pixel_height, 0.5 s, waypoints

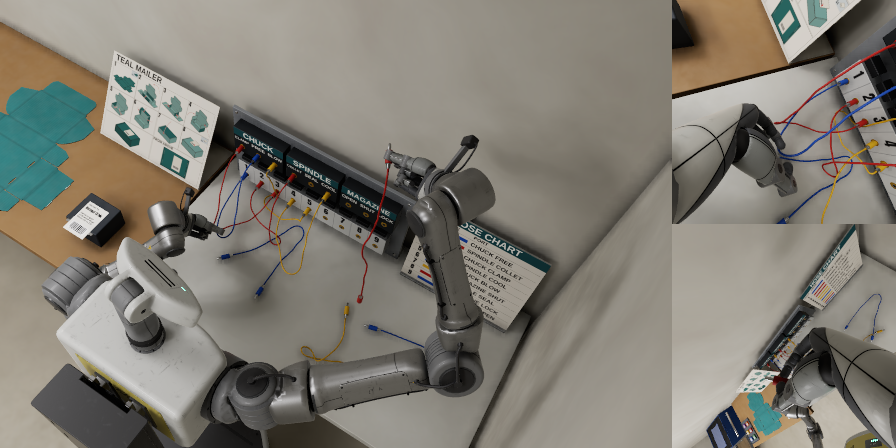R 179 946 766, -76 18 62, 44 85 29, 1, tips 17 37 122, 19 60 123, 7 48 68, -11 47 60. L -214 1585 979, 84 55 4, 48 -70 -52, 12, tips 16 -31 122, 18 -71 123, 7 -47 80, -11 -44 71. Base. Camera 1715, 7 84 54, 100 -8 0

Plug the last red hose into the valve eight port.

R389157769500501500499t497506498i501494497m500500500r500500500 L219230130500500500501t500500499i499500500m500500500r500500500 B500499500
